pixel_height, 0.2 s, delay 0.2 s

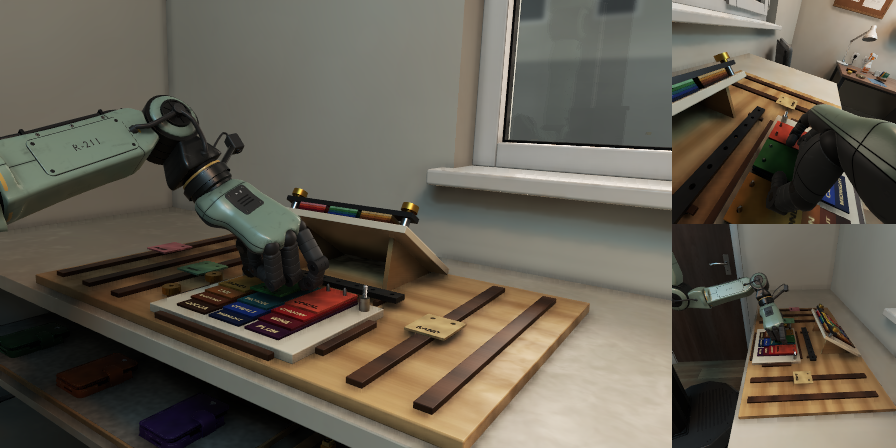R -61 233 726, 21 94 28, 81 0 -59, 29, tips 21 23 130, 22 89 131, 8 54 77, -14 50 70. Camera 277, 0 20 98, 100 -3 0

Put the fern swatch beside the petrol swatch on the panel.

R286285045500500500503t499498504i499504504m500499504r500499503
